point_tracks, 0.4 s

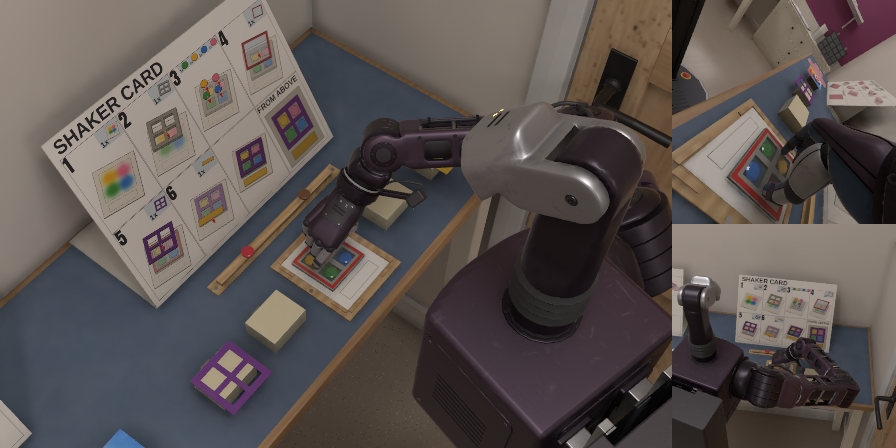R -11 42 1333, -16 45 88, -61 65 -45, 27, tips 13 12 105, 13 66 106, 5 37 61, -9 34 55, -18 33 49. Base. Camera 1150, 0 -57 -82
0: (341.1, 214.2, 1.228)
1: (337.3, 240.4, 1.344)
2: (318.3, 261.1, 1.323)
3: (0.013, 0.012, 0.105)
4: (0.013, 0.066, 0.106)
5: (0.005, 0.037, 0.061)
6: (-0.009, 0.034, 0.055)
7: (-0.018, 0.033, 0.049)
base: (0.000, 0.000, 0.000)

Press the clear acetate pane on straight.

0: (341.1, 218.9, 1.235)
1: (339.2, 242.1, 1.353)
2: (315.6, 268.0, 1.327)
3: (0.013, 0.004, 0.105)
4: (0.013, 0.074, 0.106)
5: (0.005, 0.037, 0.062)
6: (-0.008, 0.034, 0.055)
